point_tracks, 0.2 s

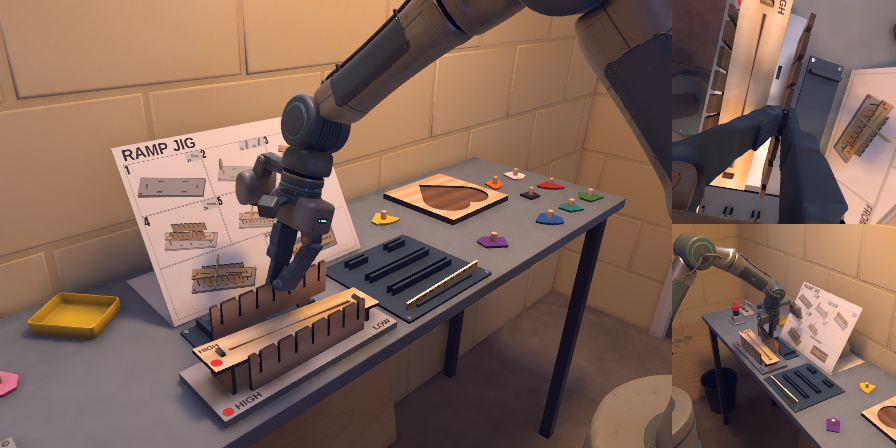R -89 93 804, -25 94 23, -67 -34 66, 5. Camera 505, 1 -91 -42
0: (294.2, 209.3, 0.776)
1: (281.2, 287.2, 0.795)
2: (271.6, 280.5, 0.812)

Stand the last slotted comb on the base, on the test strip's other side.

0: (294.8, 211.1, 0.777)
1: (280.7, 288.2, 0.798)
2: (272.8, 282.7, 0.811)
